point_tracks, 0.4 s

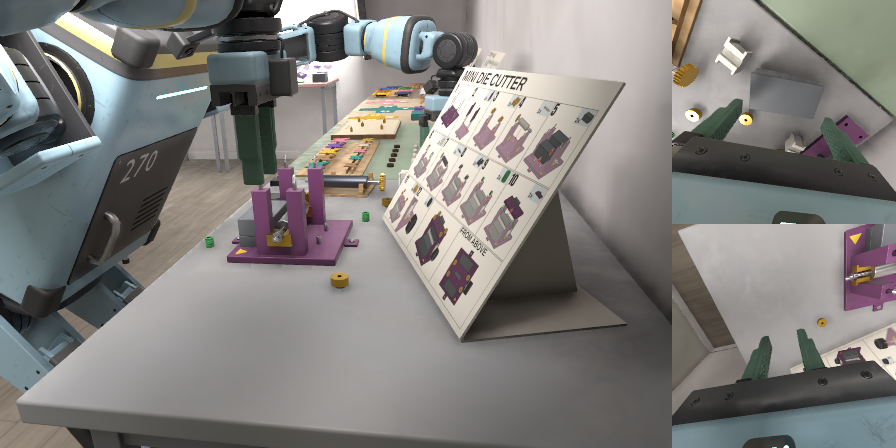R -83 -61 564, 5 94 33, 19 -33 92, 37. L 248 -151 1101, 5 94 33, 98 -11 16, 110. Base. Camera 311, -4 -94 -33
0: (248.5, 51.5, 0.525)
1: (250.8, 173.3, 0.538)
2: (267.5, 161.3, 0.591)
10: (452.9, 94.4, 1.062)
11: (479.8, 149.6, 1.112)
12: (422.3, 154.7, 1.091)
base: (0.000, 0.000, 0.000)

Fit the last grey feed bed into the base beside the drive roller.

0: (248.5, 51.7, 0.525)
1: (250.8, 173.5, 0.538)
2: (267.4, 161.5, 0.591)
10: (450.8, 105.9, 1.076)
11: (476.9, 159.6, 1.129)
12: (421.0, 165.2, 1.103)
